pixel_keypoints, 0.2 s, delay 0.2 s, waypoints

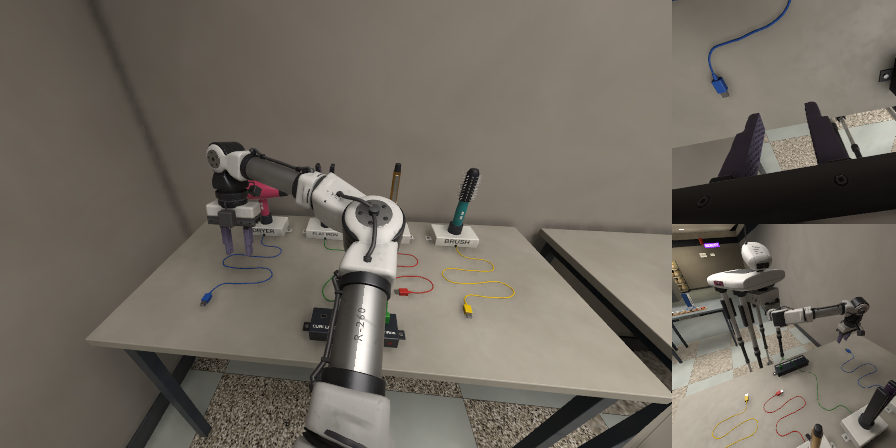R -243 64 602, -3 93 36, 100 6 -7, 40. Base. Camera 553, 0 -84 -55

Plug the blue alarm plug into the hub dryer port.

R382476541375543519398546519 B499500500
